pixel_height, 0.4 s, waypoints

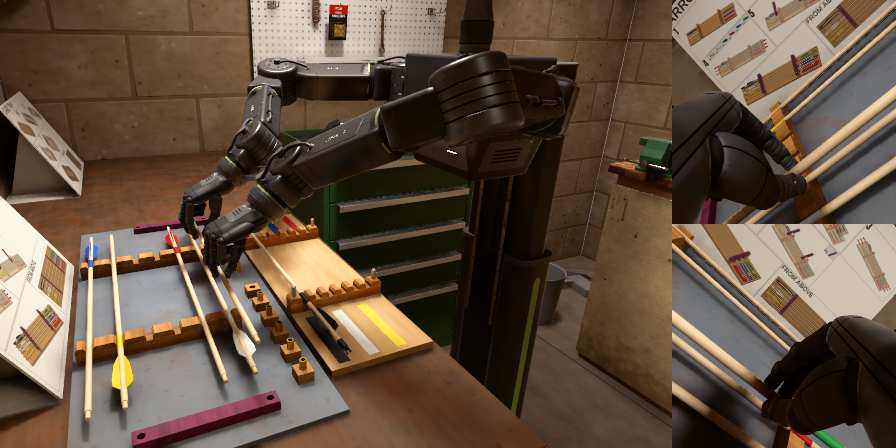R -255 348 844, -16 98 -8, -89 -18 -42, 5, tips 12 30 105, 20 47 106, 6 47 105, -9 34 53, -18 33 48. L -177 347 682, -17 98 -8, 89 19 42, 0, tips 12 -30 105, 13 -47 106, 6 -36 60, -8 -35 53, -18 -33 48. Base. Camera 445, 0 36 93, 100 -1 0

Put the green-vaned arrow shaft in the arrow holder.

R202232095500500498495t500505499i500497499m500498499r500500501l500500500 L225270096501500498500t500496499i500504498m500500500r500500500l500500500 B500500500
